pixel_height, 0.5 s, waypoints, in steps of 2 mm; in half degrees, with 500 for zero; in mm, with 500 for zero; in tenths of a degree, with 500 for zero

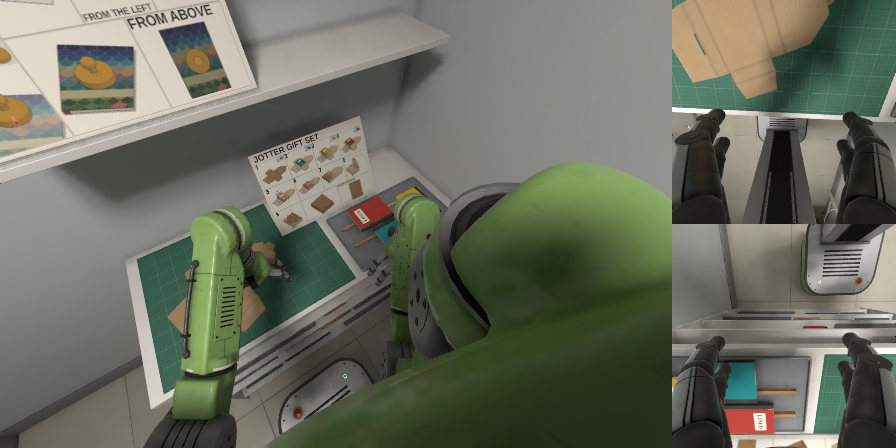R 174 695 328, 0 100 -1, -84 0 -55, 126, tips 18 -74 147, 18 74 147, -18 74 147, -18 -74 147. L -190 613 225, 0 100 -1, 84 0 55, 126, tips 18 74 147, 18 -74 147, -18 -74 147, -18 74 147. Base. Camera 1651, 0 83 56, 100 0 0

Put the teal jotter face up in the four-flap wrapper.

R394265479501500500500 L258289520501500500500 B518486490
